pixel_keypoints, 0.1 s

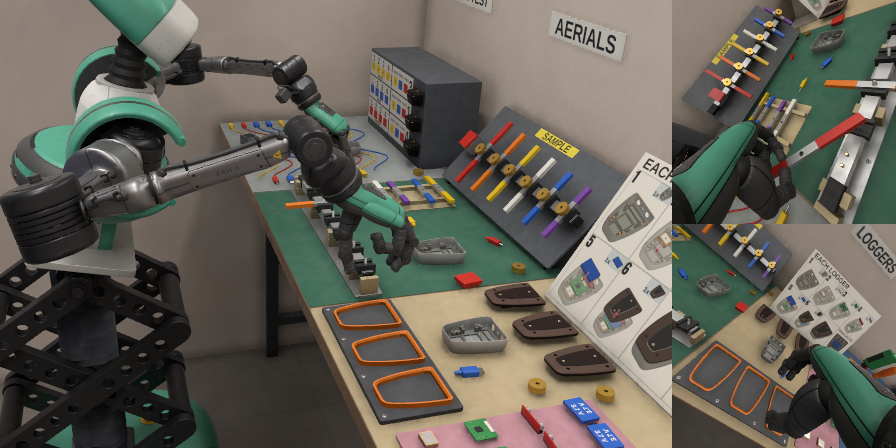R 52 55 1063, -4 91 42, 95 -10 29, 51, tips 16 14 124, 24 79 125, 6 80 125, -10 40 66, -21 39 60. L -16 -142 1705, -5 89 45, -96 -16 21, 2, tips 18 -34 106, 19 -57 108, 6 -45 62, -10 -43 56, -22 -42 51. Base. Camera 670, 4 -91 -42

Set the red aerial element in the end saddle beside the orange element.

R540440500513560501557552499t500501500i500500500m500500500l500500500 L495335487490409488496411487t501491496i501508495m500500500r500500500l500500500 B500500500
